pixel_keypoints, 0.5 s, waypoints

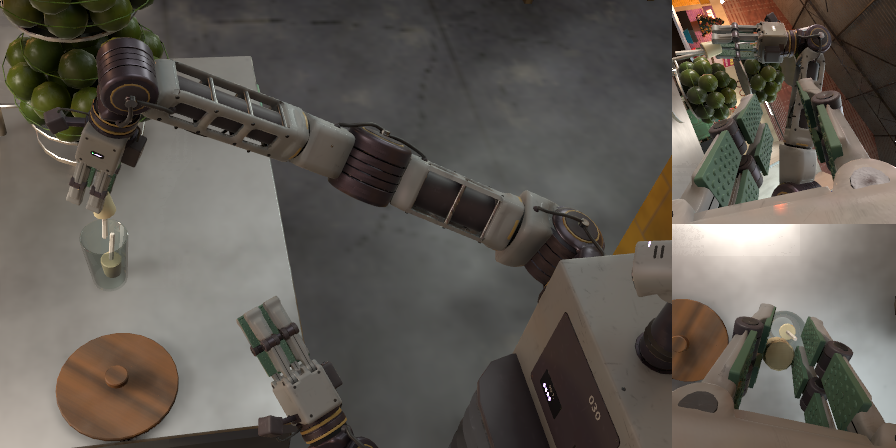R -356 -52 1246, -40 58 71, 18 -71 68, 28. L -99 128 1152, -50 -86 6, 31 -24 -92, 36. Camera 1190, 11 -63 -77

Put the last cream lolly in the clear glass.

R267408538246496539255471532 L471757499
